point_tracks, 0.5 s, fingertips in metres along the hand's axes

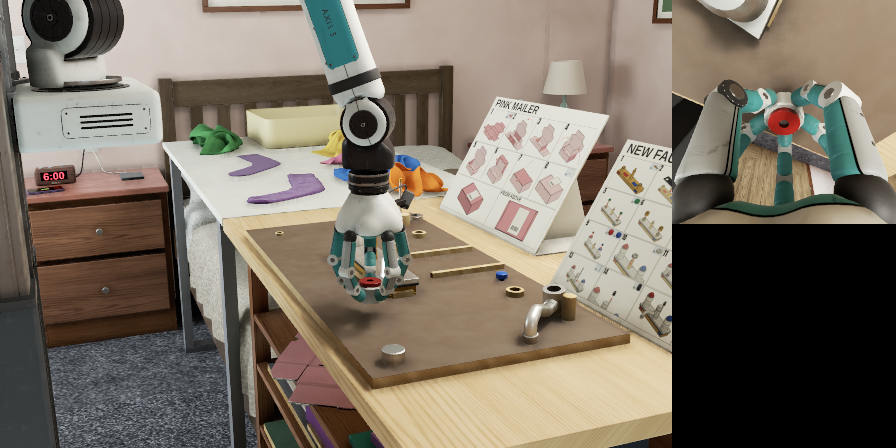R 51 96 1162, 2 97 26, -6 26 -96, 36, tips 0 -26 146, 25 -9 146, 15 21 146, -14 21 146, -24 -7 146. Base. Camera 457, -2 -97 -26
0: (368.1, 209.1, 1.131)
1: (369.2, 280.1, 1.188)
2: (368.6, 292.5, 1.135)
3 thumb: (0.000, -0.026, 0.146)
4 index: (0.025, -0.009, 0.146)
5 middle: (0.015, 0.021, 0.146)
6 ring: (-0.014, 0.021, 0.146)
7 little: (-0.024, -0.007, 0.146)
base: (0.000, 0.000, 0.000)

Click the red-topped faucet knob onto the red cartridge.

0: (361.3, 159.1, 1.204)
1: (362.4, 229.4, 1.255)
2: (362.2, 236.2, 1.216)
3 thumb: (0.000, 0.004, 0.127)
4 index: (-0.013, 0.005, 0.117)
5 middle: (-0.008, -0.011, 0.118)
6 ring: (0.009, -0.014, 0.115)
7 little: (0.015, 0.004, 0.117)
